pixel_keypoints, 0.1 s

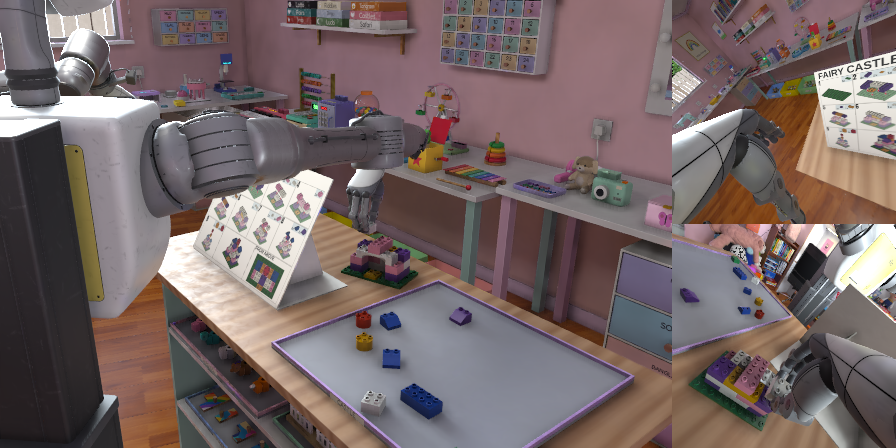R 76 -1 1456, 0 93 36, -54 30 -79, 25, tips 15 29 134, 24 70 135, 5 70 135, -11 46 60. L -464 -179 1358, 0 93 36, -10 35 -93, 104, tips 9 10 133, 25 -112 135, 6 -113 135, -11 -113 131. Base. Camera 634, 0 -93 -36

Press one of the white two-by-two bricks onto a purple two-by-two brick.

R531430501533499497527504505t502542482i498478491m501480491r500500500 L287299500 B500500500
